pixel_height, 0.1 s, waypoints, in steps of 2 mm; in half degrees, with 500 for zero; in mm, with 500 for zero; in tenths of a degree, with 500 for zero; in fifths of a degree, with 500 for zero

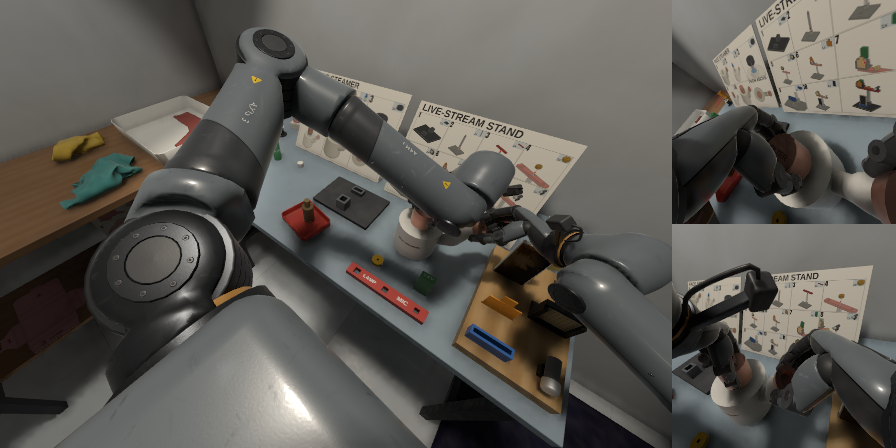R 316 403 322, -59 73 34, 50 0 87, 25, tips 17 24 123, 25 65 124, 6 66 124, -14 61 121. L 223 426 394, 0 100 1, 20 1 -98, 52, tips 16 -12 123, 27 -80 125, 6 -79 124, -13 -41 64. Base. Head 42 50. Camera 1364, 0 76 65, 100 0 0

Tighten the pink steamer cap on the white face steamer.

R478229481499500500485t503516496i499486496m499495498r500500500 L424212470500519500486t503469494i499516498m500515496r500500498 B500500500 E499499
